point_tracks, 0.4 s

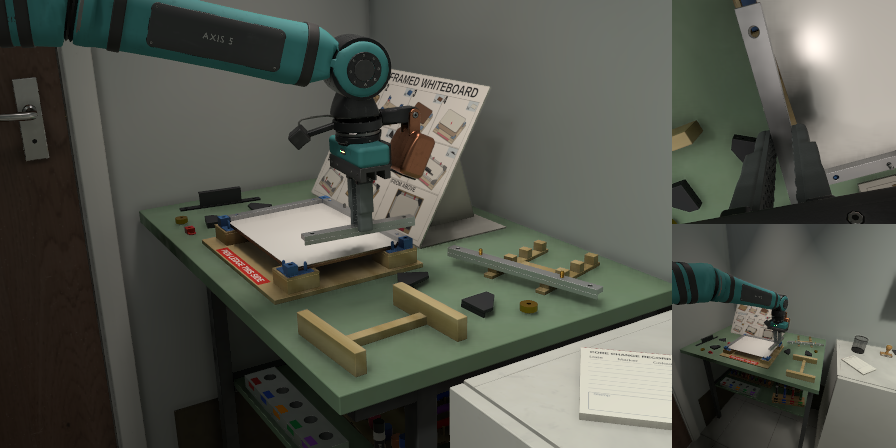R 37 -5 1165, 5 95 31, -39 -27 88, 14. Base. Camera 1258, -5 -95 -32
0: (357.0, 139.2, 1.127)
1: (365.5, 222.9, 1.149)
2: (355.7, 216.6, 1.180)
base: (0.000, 0.000, 0.000)

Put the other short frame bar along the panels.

0: (347.1, 150.7, 1.133)
1: (354.0, 232.1, 1.163)
2: (347.2, 228.3, 1.180)
